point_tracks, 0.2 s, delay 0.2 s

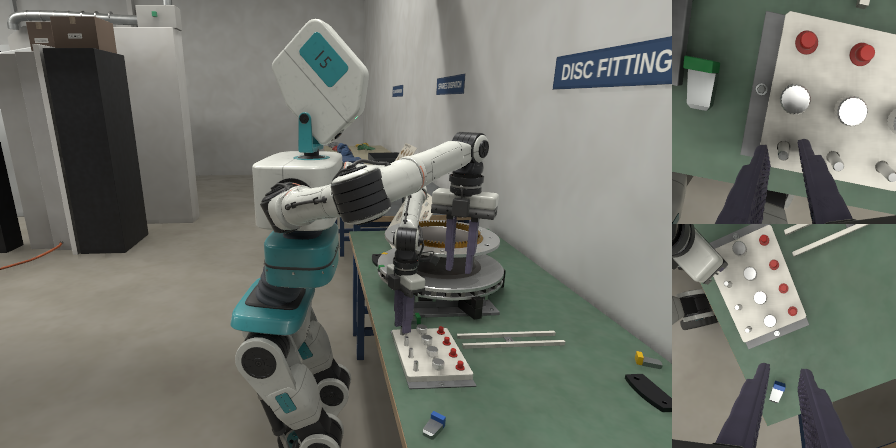R 273 92 938, 0 96 28, 88 13 -45, 30. L 190 288 1207, 0 96 28, 39 26 -88, 30. Base. Camera 665, -1 -96 -28
0: (462.6, 212.2, 0.904)
1: (446.9, 262.7, 0.949)
2: (469.8, 266.6, 0.926)
10: (403.6, 285.6, 1.173)
11: (406.5, 328.4, 1.185)
12: (397.2, 320.1, 1.229)
base: (0.000, 0.000, 0.000)

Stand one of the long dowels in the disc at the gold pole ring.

0: (462.5, 212.1, 0.904)
1: (446.8, 262.6, 0.949)
2: (469.7, 266.5, 0.926)
10: (403.3, 289.5, 1.177)
11: (406.3, 332.2, 1.189)
12: (397.0, 323.8, 1.233)
